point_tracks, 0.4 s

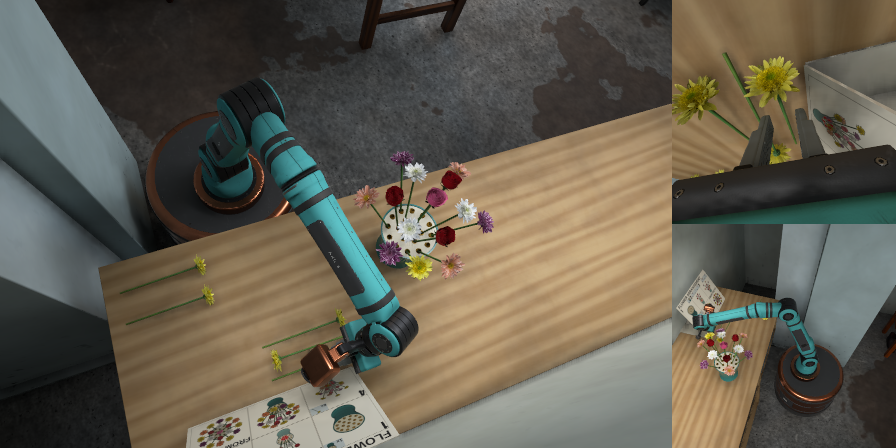R 8 324 1073, -50 45 74, 34 89 -31, 28. Base. Camera 1968, 11 -37 -92
0: (365.0, 342.0, 0.985)
1: (335.0, 344.6, 1.081)
2: (341.6, 363.6, 1.066)
base: (0.000, 0.000, 0.000)

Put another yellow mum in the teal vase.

0: (355.7, 346.1, 1.015)
1: (327.3, 348.3, 1.111)
2: (333.7, 366.8, 1.096)
